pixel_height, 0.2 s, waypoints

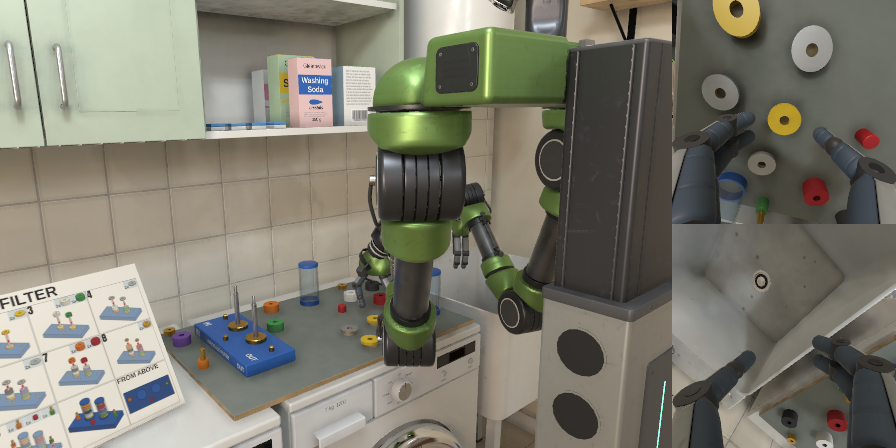R 358 420 1457, 1 97 24, -7 24 -97, 62, tips 0 -40 146, 12 39 147, -12 39 147. L 91 483 1238, 0 100 0, -80 0 60, 63, tips 0 41 145, 12 -39 147, -12 -39 147. Base. Camera 546, -1 21 98, 100 3 0

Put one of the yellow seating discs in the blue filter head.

R457256126500500500501t500499500i500500500m500500500 L374310049500500500491t500495500i500505500m500505500 B500500500
